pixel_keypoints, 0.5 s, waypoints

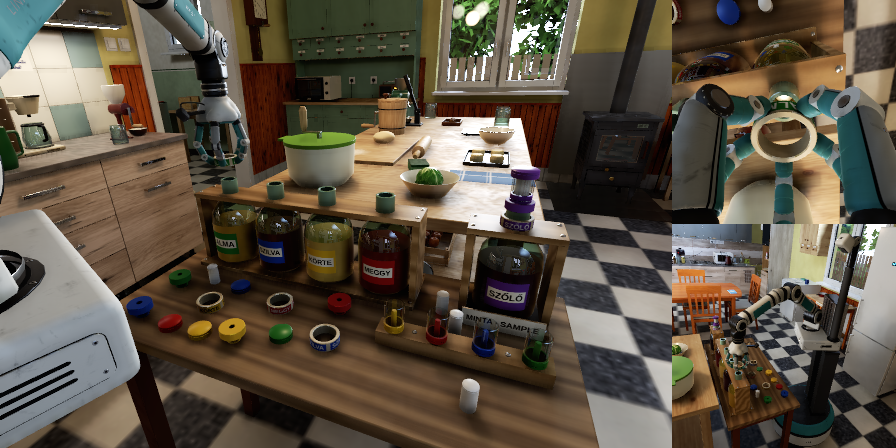R -280 -167 915, 3 92 40, -4 -40 92, 49, tips 0 -32 146, 30 -10 145, 19 27 146, -19 26 145, -32 -10 145. Base. Camera 491, -3 -92 -40

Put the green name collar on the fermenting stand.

R385359523390433530394425514t500540472i452517457m471455454r530456454l551512457 B500500500
